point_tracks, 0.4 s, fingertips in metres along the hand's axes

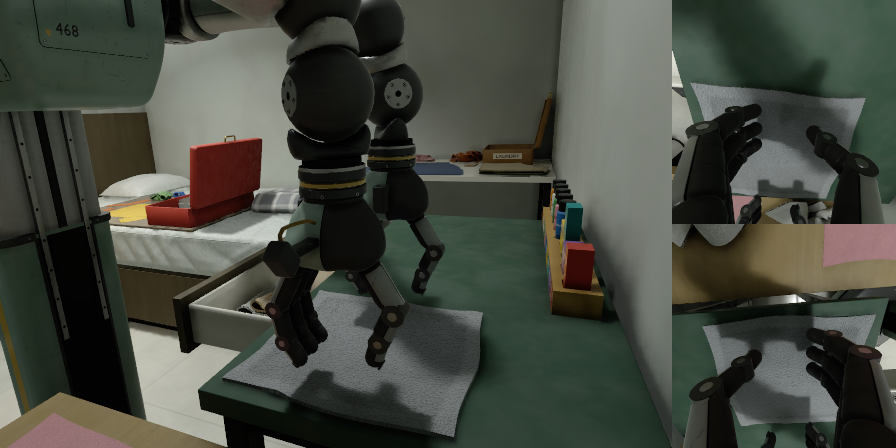R 5 117 416, 5 97 25, -91 -6 40, 51, tips 0 -35 145, 23 34 147, 0 34 147, -23 34 147. L 75 72 565, 4 97 25, 91 6 -40, 51, tips 0 35 145, 23 -34 147, 0 -33 147, -23 -34 147. Base. Camera 1121, -5 -97 -25
0: (333.8, 224.4, 0.385)
1: (374.3, 349.6, 0.401)
2: (307.4, 336.9, 0.430)
3 thumb: (0.000, -0.035, 0.145)
4 index: (0.023, 0.034, 0.147)
5 middle: (0.000, 0.034, 0.147)
6 ring: (-0.023, 0.034, 0.147)
10: (390.6, 188.0, 0.536)
11: (418.0, 280.4, 0.551)
12: (366.3, 274.3, 0.580)
13 thumb: (0.000, 0.035, 0.145)
14 index: (0.023, -0.034, 0.147)
15 middle: (0.000, -0.033, 0.147)
16 ring: (-0.023, -0.034, 0.147)
base: (0.000, 0.000, 0.000)

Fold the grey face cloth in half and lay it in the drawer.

0: (333.9, 224.4, 0.386)
1: (374.8, 349.6, 0.402)
2: (307.2, 336.7, 0.431)
3 thumb: (0.000, -0.036, 0.145)
10: (390.5, 187.7, 0.538)
11: (418.0, 279.7, 0.553)
12: (366.3, 273.7, 0.582)
15 middle: (0.000, -0.034, 0.147)
